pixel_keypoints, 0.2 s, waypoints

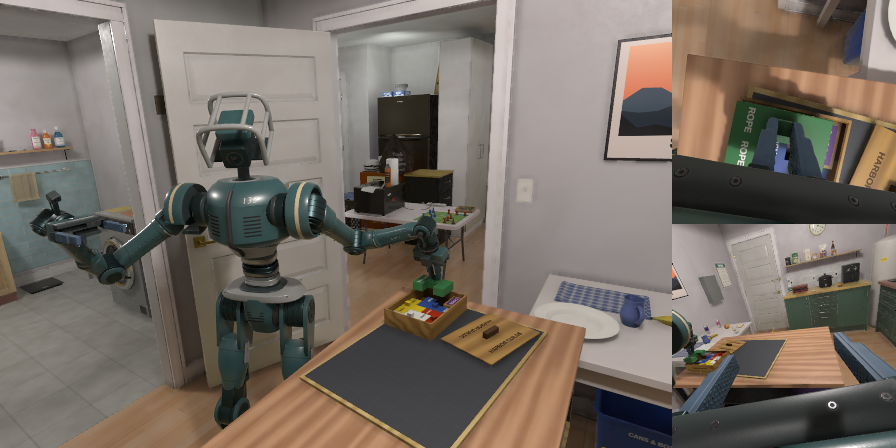R -587 24 1002, 91 13 -40, -42 23 -88, 110. L 349 181 1418, 29 81 51, 75 14 -64, 16. Base. Camera 685, -5 -96 -26

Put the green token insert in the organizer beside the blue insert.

R234503500 L592536500601577502594575497 B500500500
